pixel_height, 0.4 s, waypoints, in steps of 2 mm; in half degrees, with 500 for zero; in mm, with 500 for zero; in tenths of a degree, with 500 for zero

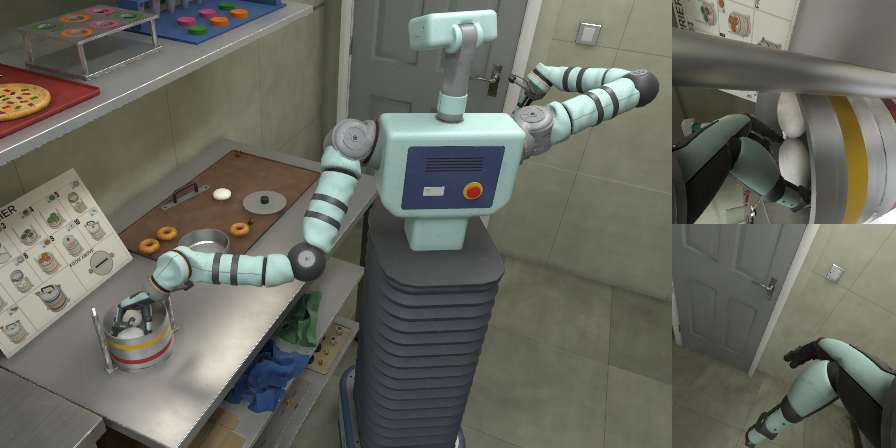R 630 715 1700, -29 94 19, 56 0 83, 81, tips 13 -10 103, 18 89 104, 3 90 105. L -435 949 883, -10 82 -56, 98 0 -18, 45, tips 13 0 105, 13 -79 105, 6 -37 62. Base. Camera 1884, 2 57 82, 100 -4 0

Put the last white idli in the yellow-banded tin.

R516111585 L125314495500500500505t500504500i500496500m500501500 B500500500
